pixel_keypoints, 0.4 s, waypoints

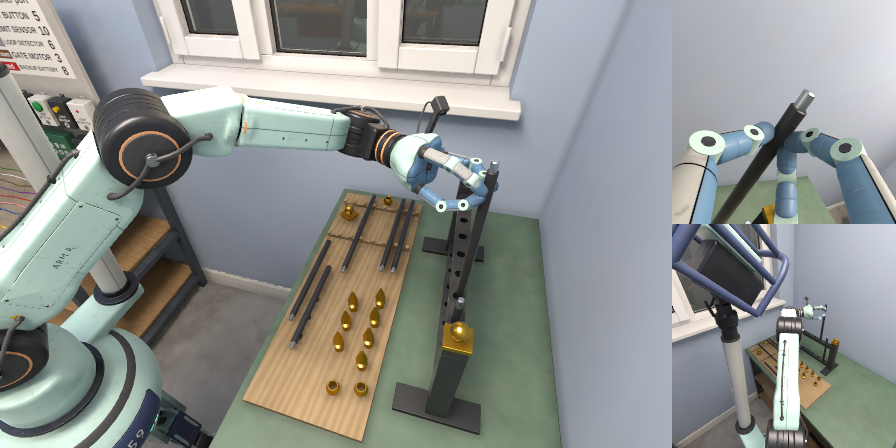R 206 -48 521, 68 47 -57, -74 48 -48, 8, tips 0 -18 146, 4 7 143, -7 7 142. Base. Camera 787, -5 -74 -67

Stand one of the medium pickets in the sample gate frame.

R575409512645452510638460518t500521489i484486486m516488487 B500500500
